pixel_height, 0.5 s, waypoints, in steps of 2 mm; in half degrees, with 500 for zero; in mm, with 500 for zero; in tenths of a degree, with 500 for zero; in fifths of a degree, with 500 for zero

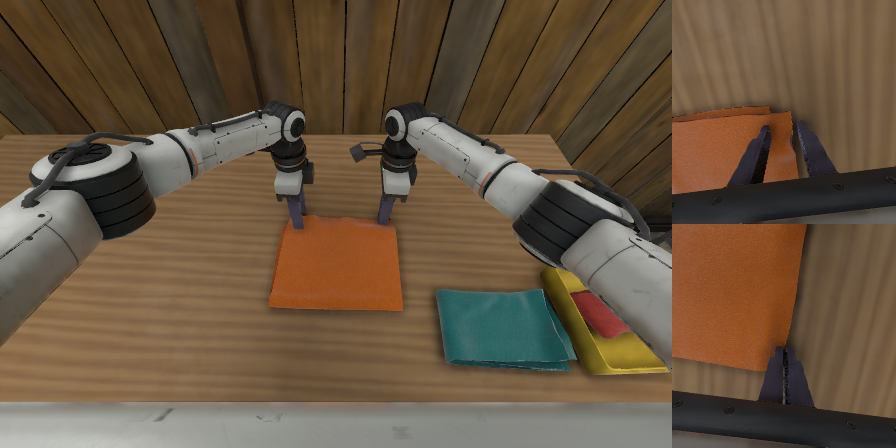R 117 574 428, -4 99 -9, 5 10 99, 4. L -90 571 431, 1 100 -6, 5 6 100, 40. Base. Head 0 55. Camera 1351, 0 81 58, 100 0 0

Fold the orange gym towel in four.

R382219385499500500498 L299217387500499500500 B500500500
